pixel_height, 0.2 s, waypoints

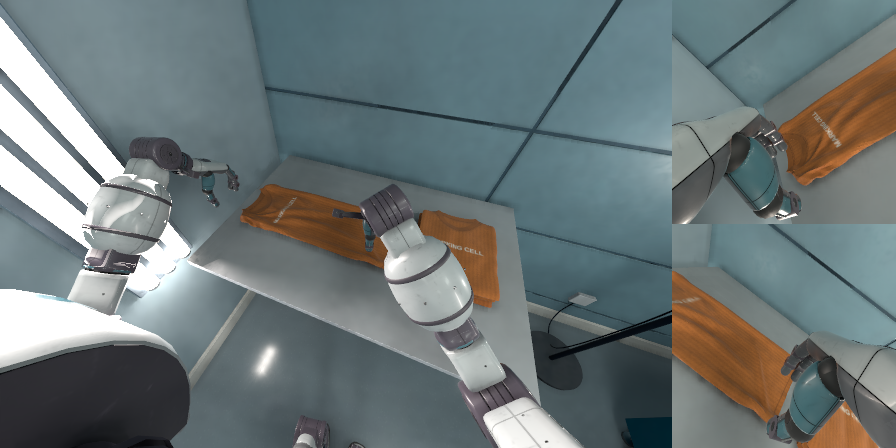R 109 547 439, 0 100 0, 28 0 96, 71, tips 21 13 153, 30 103 155, 6 104 155. L -396 547 624, -1 100 0, -38 -1 -93, 71, tips 21 -12 153, 30 -104 155, 6 -104 154. Base. Head 17 49. Camera 746, 0 75 66, 100 0 0

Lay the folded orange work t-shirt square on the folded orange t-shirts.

R371233201501500500501t500500500i500500500m500500500 L230192199500497500501t500500500i500500500m500500500 B510494519 E495500
